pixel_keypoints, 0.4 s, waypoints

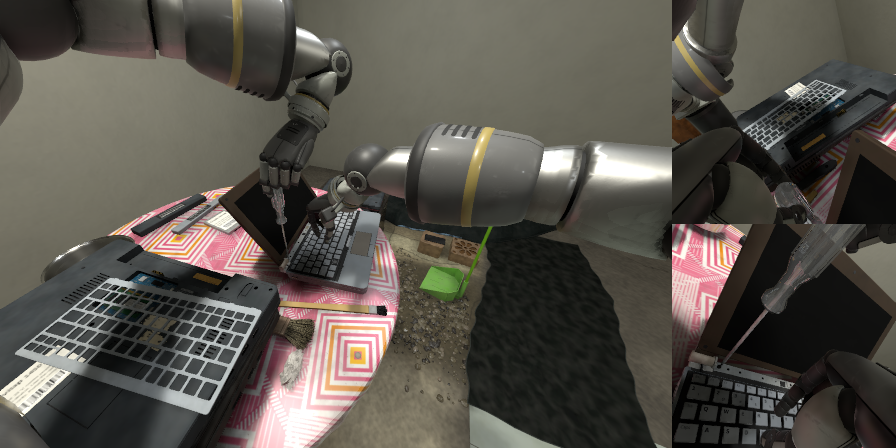R -30 24 479, 0 79 61, -70 -43 56, 6, tips 13 26 105, 13 53 105, 5 36 63, -8 34 56, -18 33 50. L -103 -60 383, -26 71 65, 36 -56 75, 6, tips 13 -27 104, 13 -53 105, 6 -37 53, -8 -34 48, -18 -34 43. Camera 387, 0 -79 -61

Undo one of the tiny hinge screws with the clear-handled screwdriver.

R483441500488519504482512496t500500499i501500500m500500500r499500499l500500500 L447343507443445500437452511t502485495i503516494m500500500r500500500l500500500
